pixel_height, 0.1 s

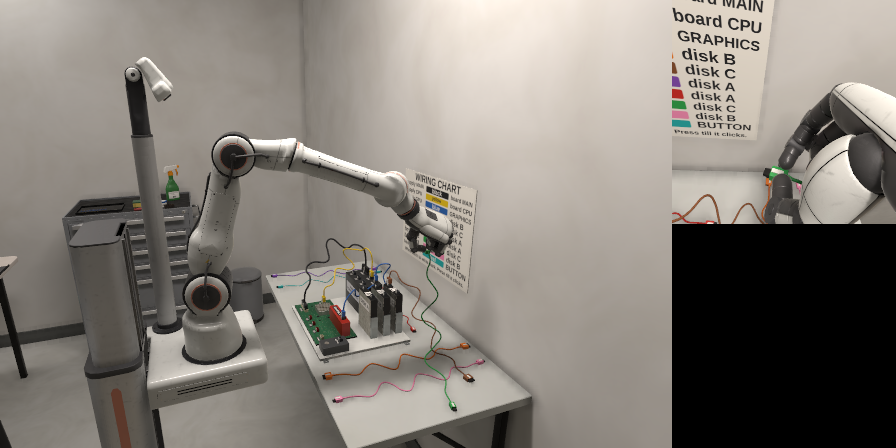R 282 461 1205, 1 92 39, 100 -1 -1, 0, tips 24 50 155, 26 79 158, 9 64 88, -15 61 79, -31 60 72. Base. Camera 814, 0 29 96, 100 1 0

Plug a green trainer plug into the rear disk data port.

R427251353500500500499t502510495i501492495m500500500r500500500l500500499 B500500500
